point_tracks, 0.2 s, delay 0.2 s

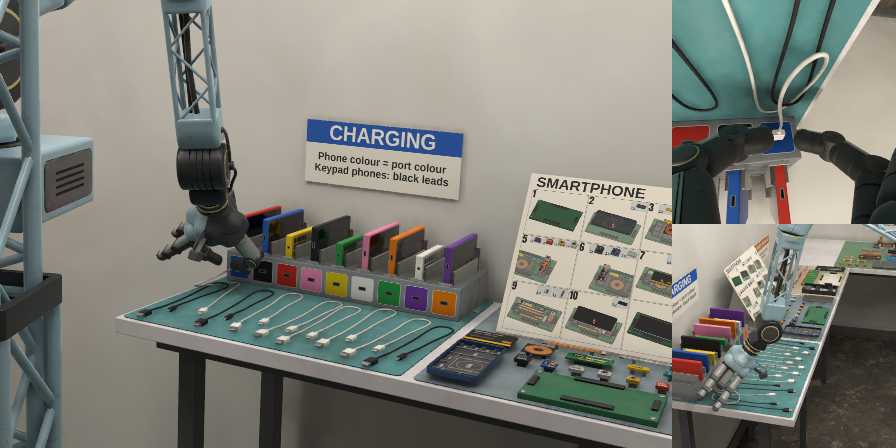R -213 79 1831, 5 64 76, -92 -26 29, 19, tips 0 -22 158, 30 125 157, 0 20 160, -30 125 157. Camera 495, 5 -98 -20
0: (216.6, 223.9, 1.739)
1: (234.6, 266.2, 1.825)
2: (217.0, 260.8, 1.836)
3: (0.000, -0.022, 0.158)
4: (0.030, 0.125, 0.157)
5: (0.000, 0.020, 0.160)
6: (-0.030, 0.125, 0.157)

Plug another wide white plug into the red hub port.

0: (213.2, 218.7, 1.709)
1: (230.7, 264.4, 1.791)
2: (213.7, 257.6, 1.805)
6: (-0.030, 0.125, 0.156)
